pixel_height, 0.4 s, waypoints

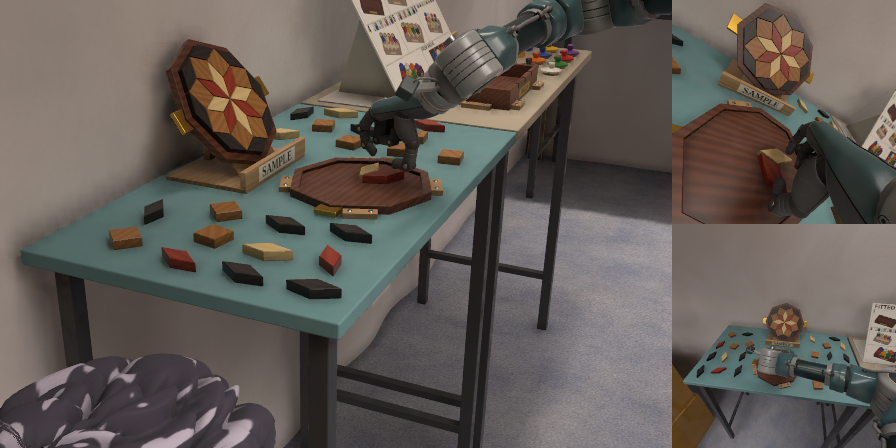R 77 444 1293, -14 98 11, -68 -17 71, 22, tips 17 21 107, 17 71 108, 6 44 66, -10 41 59, -22 41 53. Base. Camera 479, 0 39 92, 100 -1 0

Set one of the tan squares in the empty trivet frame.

R395142033493452487510t498494502i498508501m500500508r500500507l501499506 B500500500
